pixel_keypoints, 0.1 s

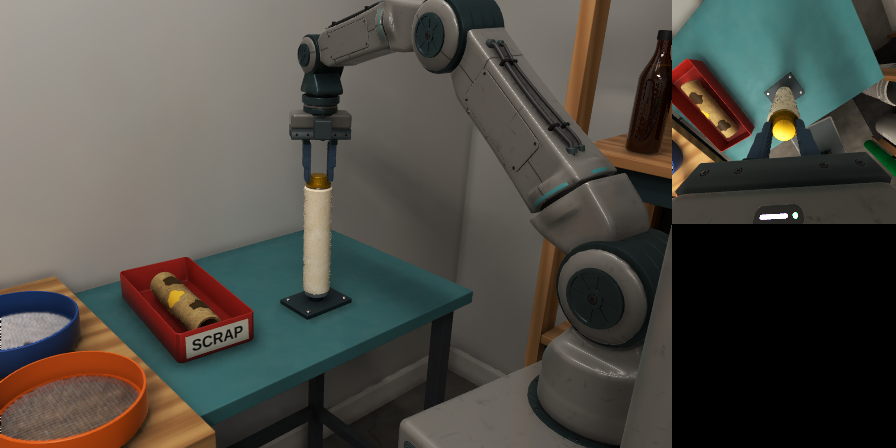R -33 -95 1188, -4 94 35, 99 -2 17, 33. Camera 603, 3 -94 -35

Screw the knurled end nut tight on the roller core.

R484329496471421505492425487
